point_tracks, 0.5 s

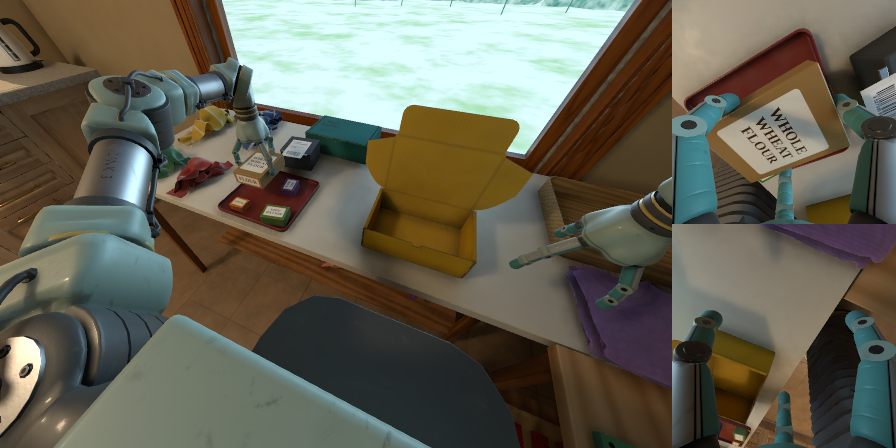R 427 77 426, -2 55 84, -52 71 -48, 142, tips 0 -82 147, 71 41 147, -70 41 147. L -243 -199 733, 1 65 76, 35 -71 61, 111, tips 0 65 148, 56 -30 147, -54 -29 147. Base. Head 23 49. Camera 521, 0 -66 -75
0: (629.8, 230.3, 0.326)
1: (560.8, 232.2, 0.465)
2: (557.5, 300.5, 0.387)
3: (0.000, -0.082, 0.147)
4: (0.071, 0.041, 0.147)
5: (-0.070, 0.041, 0.147)
10: (250.1, 126.2, 0.643)
11: (271.4, 151.8, 0.773)
12: (249.0, 173.6, 0.693)
13: (0.000, 0.065, 0.148)
14: (0.056, -0.030, 0.147)
15: (-0.054, -0.029, 0.147)
base: (0.000, 0.000, 0.000)
head: (0.401, 0.848)

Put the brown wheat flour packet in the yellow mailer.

0: (630.7, 230.7, 0.325)
1: (561.2, 232.5, 0.465)
2: (558.0, 300.9, 0.387)
4: (0.071, 0.041, 0.146)
5: (-0.071, 0.041, 0.147)
10: (291.4, 120.4, 0.565)
11: (297.4, 150.8, 0.693)
12: (297.1, 173.5, 0.618)
13: (0.000, 0.058, 0.148)
14: (0.041, -0.024, 0.147)
15: (-0.039, -0.023, 0.147)
head: (0.400, 0.848)
